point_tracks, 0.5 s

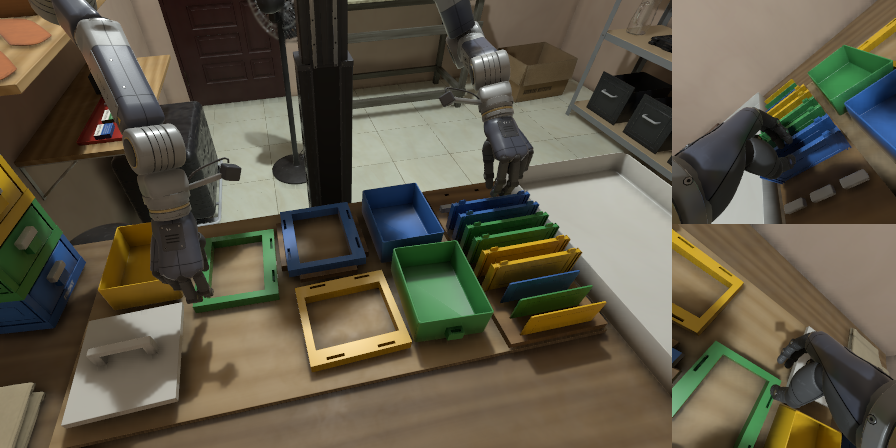R -233 96 650, -2 56 83, 18 82 -55, 34, tips 15 22 125, 24 71 125, 6 71 126, -10 40 66, -21 39 59. L 333 -79 776, 6 82 57, -20 -55 81, 16, tips 15 -31 125, 24 -62 125, 6 -62 125, -10 -40 66, -22 -39 60. Base. Camera 627, -2 -71 -70
0: (180.2, 242.5, 0.551)
1: (203.1, 263.8, 0.665)
2: (202.6, 291.6, 0.635)
3: (0.015, 0.022, 0.125)
4: (0.024, 0.071, 0.125)
5: (0.006, 0.071, 0.126)
6: (-0.010, 0.040, 0.066)
7: (-0.021, 0.039, 0.059)
10: (504.6, 130.8, 0.707)
11: (488.5, 181.7, 0.790)
12: (497.8, 189.7, 0.761)
13: (0.015, -0.031, 0.125)
14: (0.024, -0.062, 0.125)
15: (0.006, -0.062, 0.125)
16: (-0.010, -0.040, 0.066)
17: (-0.022, -0.039, 0.060)
base: (0.000, 0.000, 0.000)

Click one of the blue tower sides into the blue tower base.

0: (180.1, 242.5, 0.551)
1: (203.0, 263.9, 0.665)
2: (202.5, 291.5, 0.635)
4: (0.024, 0.072, 0.126)
5: (0.006, 0.072, 0.126)
10: (501.8, 142.0, 0.725)
11: (486.2, 190.6, 0.808)
12: (495.3, 198.8, 0.778)
13: (0.015, -0.031, 0.124)
14: (0.023, -0.062, 0.125)
17: (-0.021, -0.039, 0.060)
